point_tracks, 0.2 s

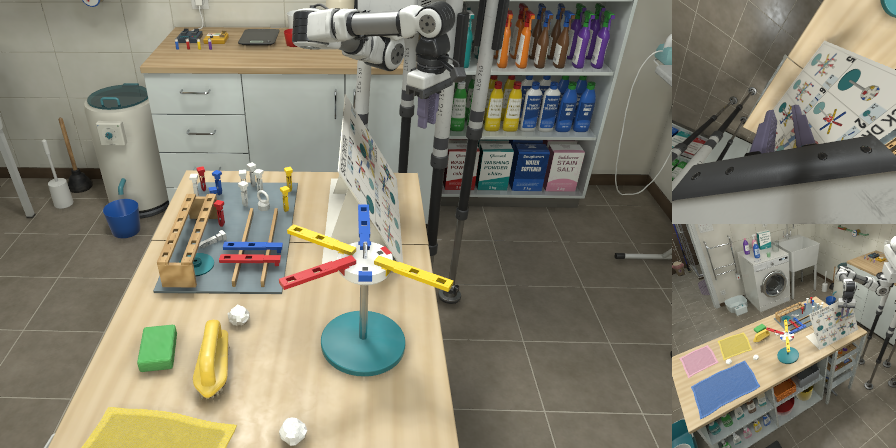R 207 -236 1350, 1 83 56, -70 41 -59, 23. Base. Camera 1741, -1 -82 -57
0: (430.2, 67.9, 1.282)
1: (431.6, 116.4, 1.362)
2: (420.2, 122.1, 1.337)
base: (0.000, 0.000, 0.000)

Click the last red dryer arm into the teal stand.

0: (430.9, 67.7, 1.282)
1: (432.2, 116.2, 1.362)
2: (420.8, 122.0, 1.337)
base: (0.028, -0.014, 0.028)
